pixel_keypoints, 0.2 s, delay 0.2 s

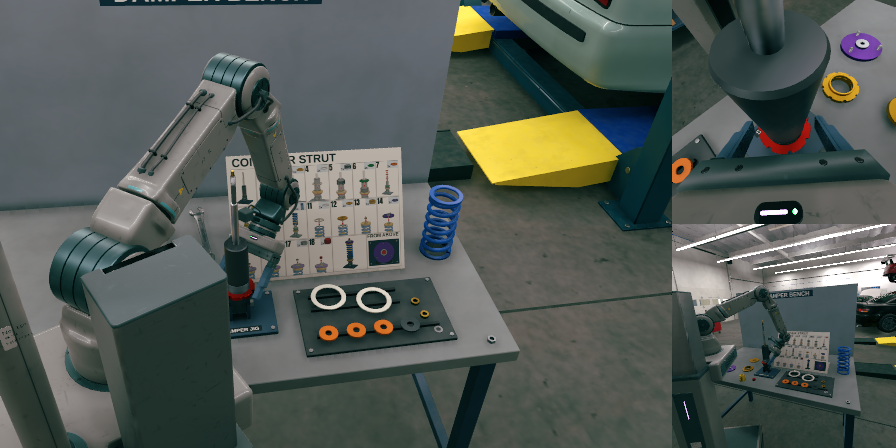R -209 132 1366, -39 92 -6, -87 -34 34, 87. Base. Camera 1053, 6 -79 -62

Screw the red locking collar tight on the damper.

R400508504427587519377592481 B500500500
